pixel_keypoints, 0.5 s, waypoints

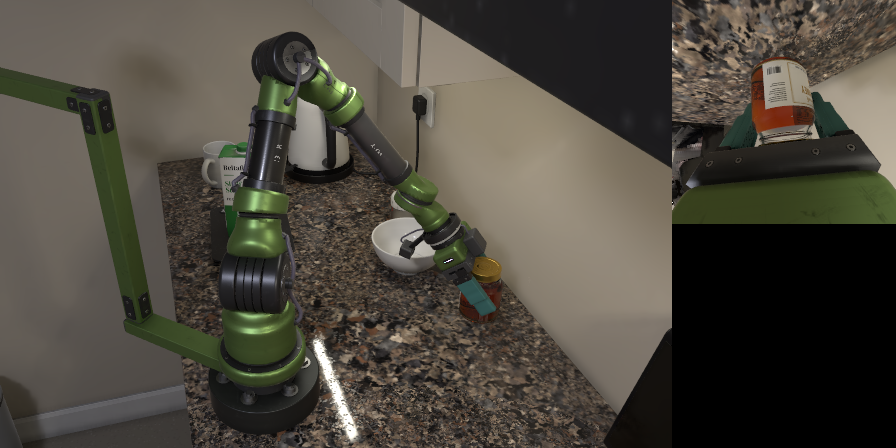R 262 118 1138, 60 77 24, 31 -50 81, 72. Camera 763, -1 -86 -52

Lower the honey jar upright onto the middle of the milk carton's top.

R553418491594510508595479494
